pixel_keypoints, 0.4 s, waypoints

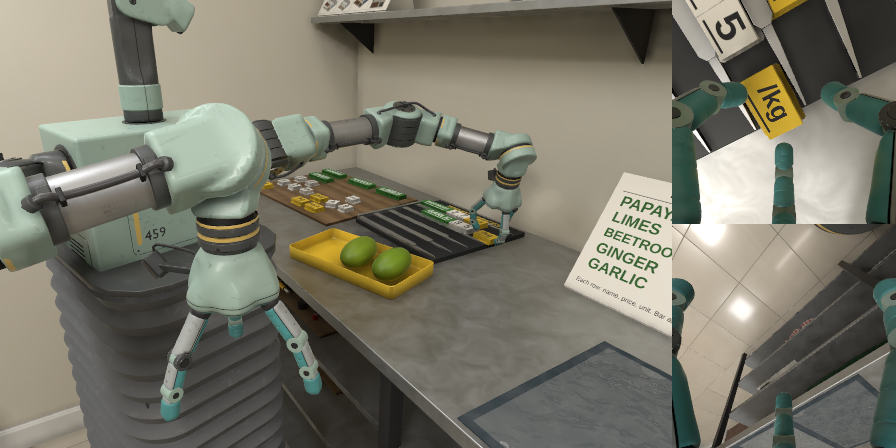R -104 158 525, 0 93 36, 71 -25 66, 142, tips 0 -82 147, 71 41 147, -71 41 147. L 416 15 1276, -2 77 63, 84 -33 44, 67, tips 0 42 146, 36 -21 146, -36 -21 147. Base. Camera 523, 0 -93 -36

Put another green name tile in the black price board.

R396567501 L637437571640481567616497567t500501500i500500500m500500500 B500500500
